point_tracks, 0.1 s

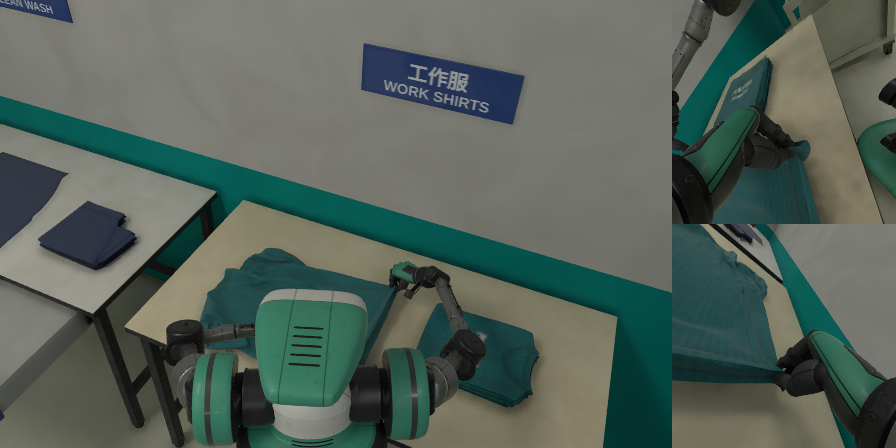R 201 213 1994, -16 57 80, -66 -67 34, 0, tips 14 37 125, 22 52 126, 2 50 127, -13 48 122, -28 49 109. L 34 438 1729, 5 76 64, -100 -1 9, 0, tips 15 -40 125, 22 -51 126, 5 -49 125, -12 -47 122, -28 -49 110. Base. Camera 2336, 2 -76 -65
0: (403.1, 267.5, 1.898)
1: (396.0, 287.6, 1.991)
2: (392.0, 283.5, 1.997)
3: (0.014, 0.037, 0.125)
4: (0.022, 0.052, 0.126)
5: (0.002, 0.050, 0.127)
6: (-0.013, 0.048, 0.122)
7: (-0.028, 0.049, 0.109)
10: (344.9, 345.9, 1.652)
11: (343.2, 371.4, 1.730)
12: (349.9, 371.7, 1.728)
13: (0.015, -0.040, 0.125)
14: (0.022, -0.051, 0.126)
15: (0.005, -0.049, 0.125)
16: (-0.012, -0.047, 0.122)
17: (-0.028, -0.049, 0.110)
base: (0.000, 0.000, 0.000)

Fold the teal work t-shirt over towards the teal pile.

0: (403.6, 272.8, 1.912)
1: (397.8, 293.5, 2.003)
2: (393.7, 289.5, 2.011)
3: (0.021, 0.080, 0.099)
4: (0.018, 0.027, 0.113)
5: (0.006, 0.035, 0.118)
6: (-0.013, 0.047, 0.122)
10: (348.1, 353.1, 1.664)
11: (345.9, 378.0, 1.743)
12: (352.6, 378.4, 1.740)
13: (0.021, -0.083, 0.099)
14: (0.017, -0.024, 0.112)
15: (0.006, -0.037, 0.118)
